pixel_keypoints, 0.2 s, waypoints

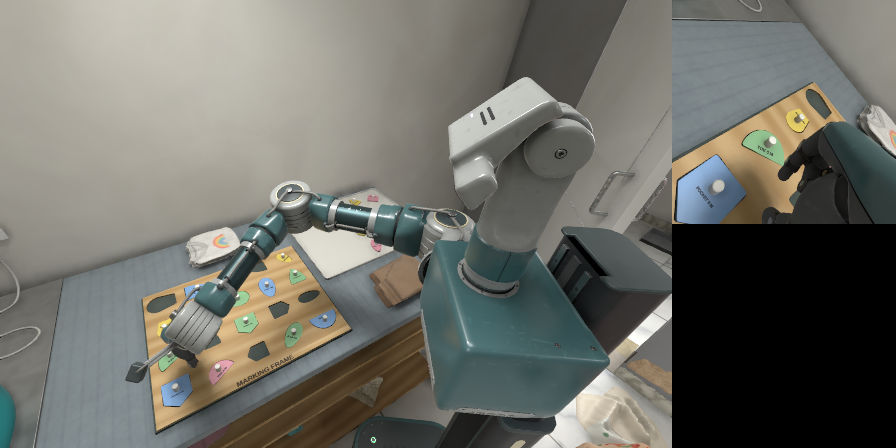R -341 305 693, 0 80 61, -78 -38 49, 16, tips 15 25 124, 15 69 126, 6 43 74, -10 40 66, -21 40 59. Base. Camera 735, 2 -80 -60

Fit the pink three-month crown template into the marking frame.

R356619562375669560366661551t500500500i500499499m500500501l500501500 B500500500
